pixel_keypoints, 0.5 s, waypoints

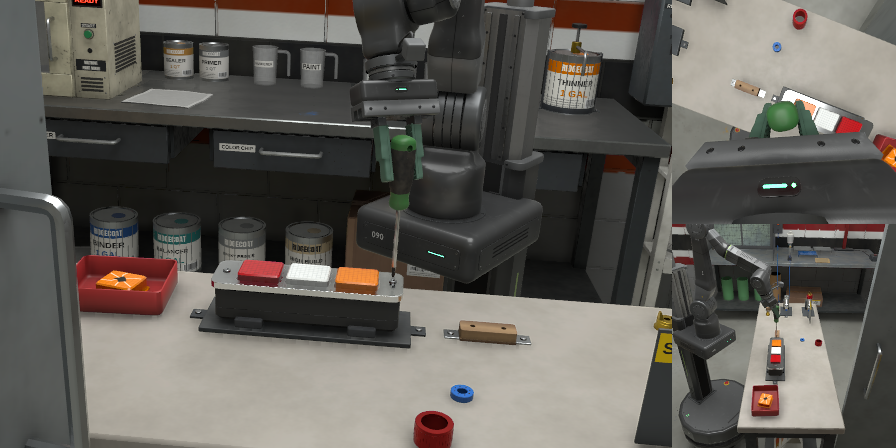R 88 -70 1053, 10 100 -2, -93 8 -35, 32. Base. Camera 546, 5 -93 -36

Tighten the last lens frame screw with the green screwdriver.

R533297463563415509562429488 B500500500
